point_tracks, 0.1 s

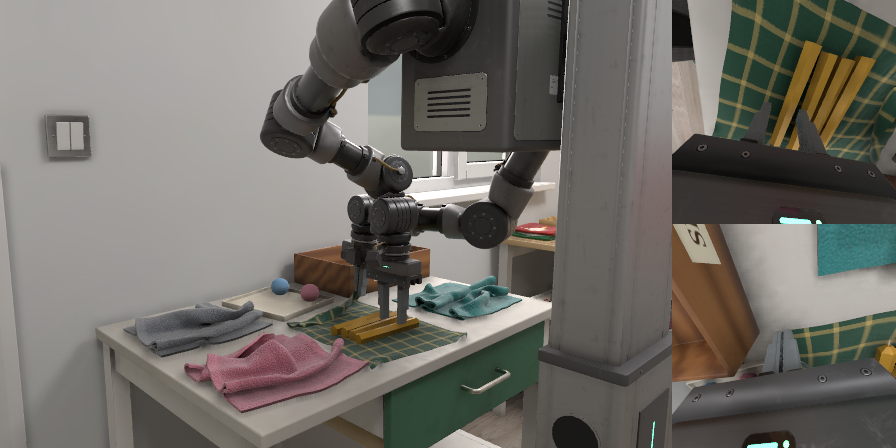R 60 166 1405, -7 97 22, 68 21 -70, 2. L 117 188 1160, 0 99 15, -69 -11 72, 36. Base. Camera 410, 0 -99 -15
0: (363.1, 243.3, 1.378)
1: (356.1, 288.4, 1.413)
2: (362.3, 290.9, 1.398)
10: (392.7, 257.2, 1.143)
11: (381.8, 311.3, 1.181)
12: (402.6, 317.3, 1.140)
base: (0.000, 0.000, 0.000)

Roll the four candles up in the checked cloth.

0: (363.0, 243.3, 1.378)
1: (356.3, 288.5, 1.412)
2: (362.0, 290.8, 1.398)
10: (392.7, 260.5, 1.141)
11: (382.0, 314.3, 1.180)
12: (402.8, 320.6, 1.140)
